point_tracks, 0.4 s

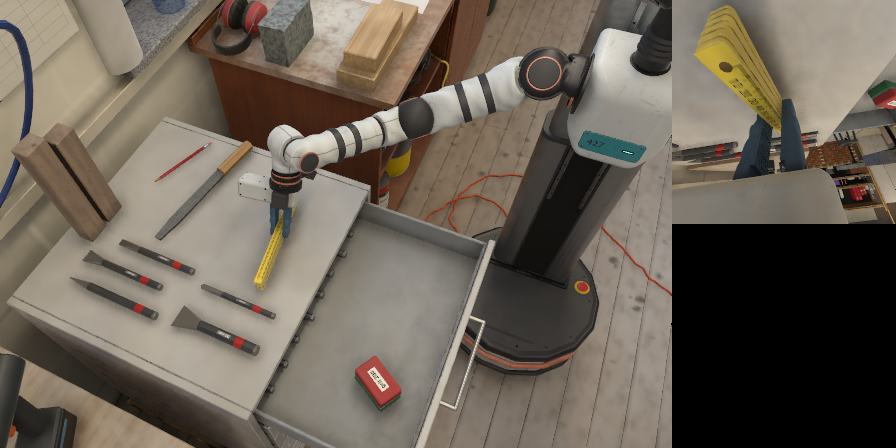R -116 15 1200, -9 84 53, 96 22 -18, 16. Camera 1893, -4 -55 -83
0: (284.8, 182.1, 1.136)
1: (275.1, 227.9, 1.204)
2: (290.3, 231.4, 1.197)

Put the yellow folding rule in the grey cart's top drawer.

0: (300.7, 192.2, 1.089)
1: (293.7, 239.6, 1.157)
2: (303.2, 241.3, 1.154)
